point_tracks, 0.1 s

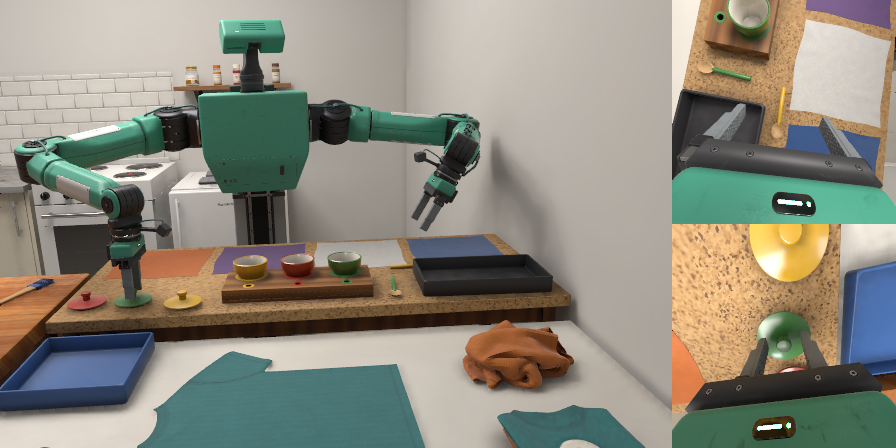R -471 152 1356, 3 97 24, 5 24 -97, 48. L 220 -10 1519, -48 86 18, -5 -24 97, 110. Base. Camera 503, -3 -97 -25
0: (126.4, 238.5, 1.327)
1: (136.4, 283.3, 1.389)
2: (128.0, 293.5, 1.323)
10: (442.9, 179.0, 1.497)
11: (414.7, 213.7, 1.582)
12: (424.4, 225.3, 1.456)
base: (0.000, 0.000, 0.000)

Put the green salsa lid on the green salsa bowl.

0: (126.5, 238.3, 1.328)
1: (136.2, 283.5, 1.387)
2: (128.4, 292.9, 1.325)
10: (442.9, 179.0, 1.497)
11: (414.7, 213.6, 1.583)
12: (424.4, 225.2, 1.457)
